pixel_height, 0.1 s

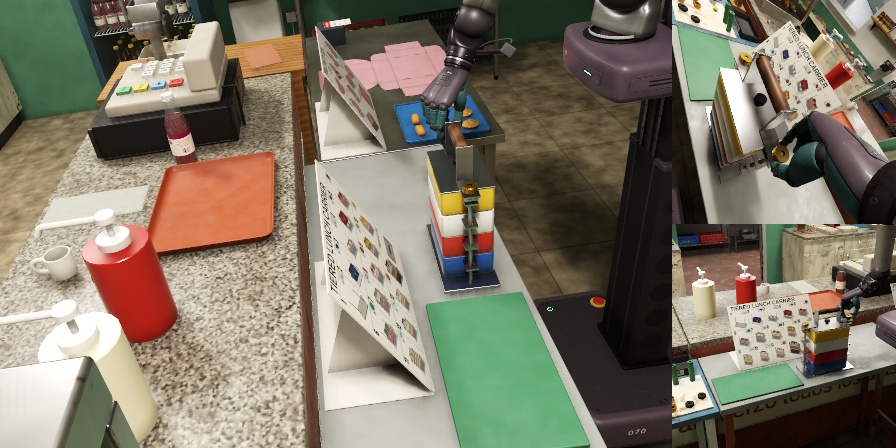R 160 624 1198, 0 100 0, -71 0 -70, 15, tips 15 26 125, 15 67 126, 7 44 70, -10 41 62, -22 40 56. Base. Camera 872, -7 56 82, 99 13 0

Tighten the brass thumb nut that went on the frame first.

R448133248500500500501t491500500i508500500m500500499r500500500l500500500 B500500500
